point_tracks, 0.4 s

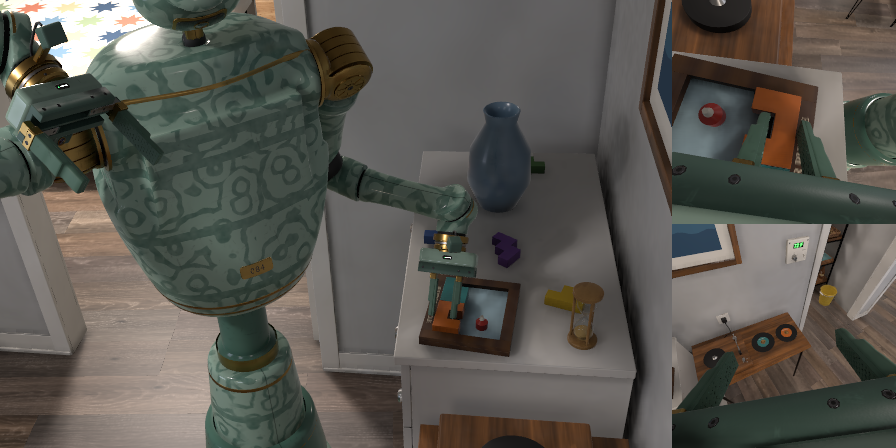R -249 -66 927, 70 70 -16, -49 31 -81, 110. L 212 173 1628, -12 99 -4, -96 -10 27, 32. Base. Camera 1118, -7 -82 -57
0: (47.1, 92.9, 0.946)
1: (154.0, 150.5, 0.980)
2: (72.1, 179.9, 0.874)
10: (448.6, 250.1, 1.633)
11: (429.0, 308.3, 1.636)
12: (454.9, 311.8, 1.621)
base: (0.000, 0.000, 0.000)

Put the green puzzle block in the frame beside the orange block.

0: (47.3, 92.7, 0.946)
1: (154.1, 150.3, 0.980)
2: (72.3, 179.5, 0.875)
10: (448.3, 245.2, 1.627)
11: (429.0, 303.8, 1.629)
12: (455.0, 307.0, 1.615)
